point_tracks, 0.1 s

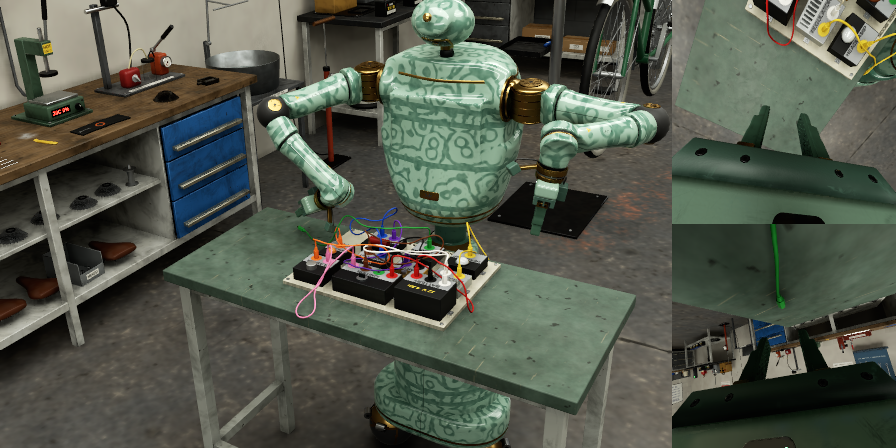R -88 -39 2266, -44 24 86, -82 28 -50, 41. L 461 3 1762, -12 88 46, 28 -42 86, 40. Base. Camera 1877, -5 -90 -43
0: (322.5, 198.7, 2.162)
1: (313.8, 207.0, 2.281)
2: (296.6, 212.5, 2.251)
10: (548.1, 177.2, 1.707)
11: (536.0, 219.0, 1.788)
12: (534.6, 230.0, 1.736)
base: (0.000, 0.000, 0.000)

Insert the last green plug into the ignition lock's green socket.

0: (322.6, 200.8, 2.165)
1: (313.9, 209.3, 2.284)
2: (296.7, 214.8, 2.254)
10: (548.1, 177.2, 1.707)
11: (536.0, 219.0, 1.788)
12: (534.6, 229.9, 1.736)
